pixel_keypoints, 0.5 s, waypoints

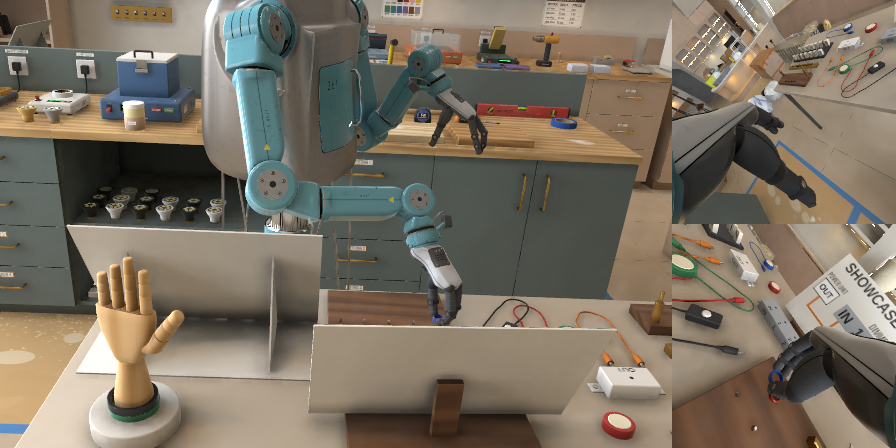R 202 176 1198, -5 92 39, 43 37 -82, 17, tips 15 28 125, 23 60 126, 7 60 125. L 299 -195 1535, -5 92 39, -92 -19 33, 96, tips 15 12 123, 21 -106 124, 4 -106 125. Base. Camera 686, 5 -92 -39

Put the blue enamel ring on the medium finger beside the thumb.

R556506374549597376552606383t501510498i499496499m500496499 L624310500
